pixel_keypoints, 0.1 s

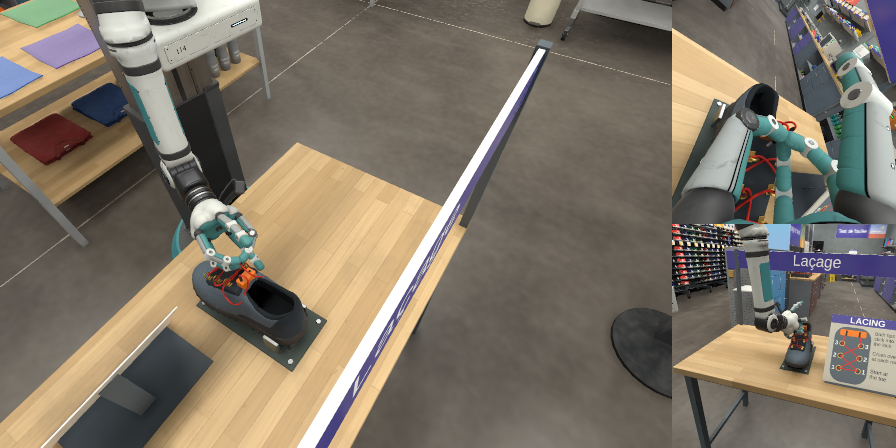R -191 79 754, 57 78 -25, -82 52 -24, 0, tips 0 -7 134, 90 -30 145, 5 5 133, -6 8 135, -90 -29 145. Base. Camera 849, 0 -61 -80

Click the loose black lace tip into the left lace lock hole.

R375492515407557514400562516t500509493i500500500m495495495r507491491l499500499 B500500500
